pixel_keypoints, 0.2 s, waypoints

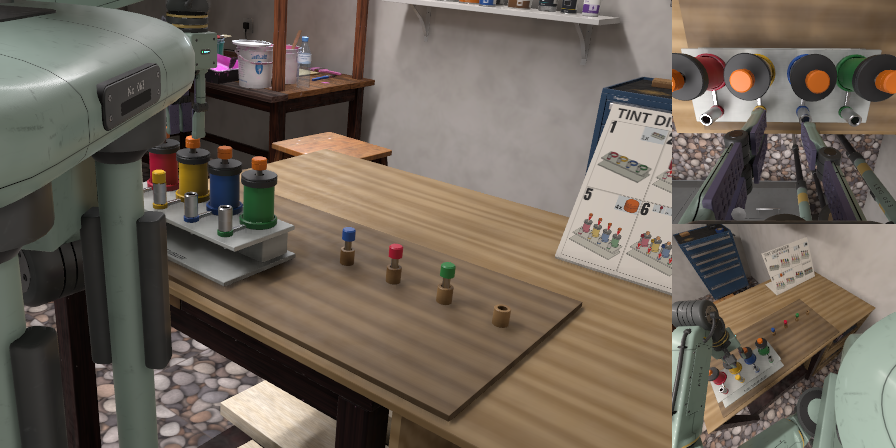R -238 -162 1135, -6 93 37, 77 28 -58, 35. Base. Camera 498, 6 -93 -36

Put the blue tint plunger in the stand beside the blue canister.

R413231484398340487425352483 B500500500
